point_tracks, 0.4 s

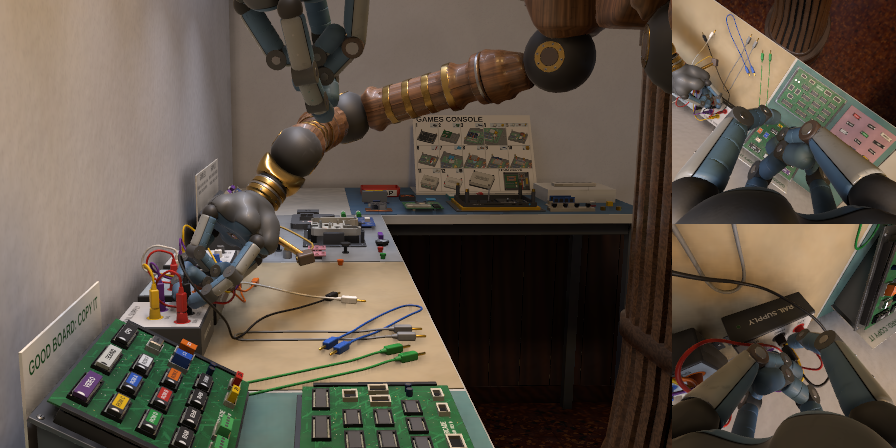R -212 102 1133, -53 77 -36, -50 -62 -60, 0, tips 0 21 147, 20 1 179, 0 -24 106, -20 0 179. L -11 -130 800, 21 86 47, 97 -12 -22, 0, tips 0 -20 148, 20 0 179, 0 24 108, -20 0 179. Base. Camera 383, 0 -98 -18
0: (237.0, 229.7, 1.176)
1: (193.8, 297.0, 1.139)
2: (185.4, 289.2, 1.127)
3: (0.000, 0.021, 0.147)
4: (0.020, 0.001, 0.179)
5: (0.000, -0.024, 0.106)
6: (-0.020, 0.000, 0.179)
10: (297.3, -19.6, 0.744)
11: (333.6, 95.7, 0.798)
12: (314.9, 98.7, 0.803)
13: (0.000, -0.020, 0.148)
14: (0.020, 0.000, 0.179)
15: (0.000, 0.024, 0.108)
16: (-0.020, 0.000, 0.179)
base: (0.000, 0.000, 0.000)

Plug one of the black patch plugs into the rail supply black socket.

0: (220.3, 204.2, 1.148)
1: (190.8, 280.7, 1.130)
2: (180.6, 275.6, 1.117)
3: (0.000, 0.026, 0.143)
4: (0.020, 0.000, 0.179)
5: (0.000, -0.026, 0.113)
6: (-0.020, 0.001, 0.178)
10: (297.3, -19.5, 0.744)
11: (333.6, 95.9, 0.798)
12: (314.9, 98.8, 0.802)
13: (0.000, -0.026, 0.142)
15: (0.000, 0.026, 0.113)
16: (-0.020, 0.000, 0.178)
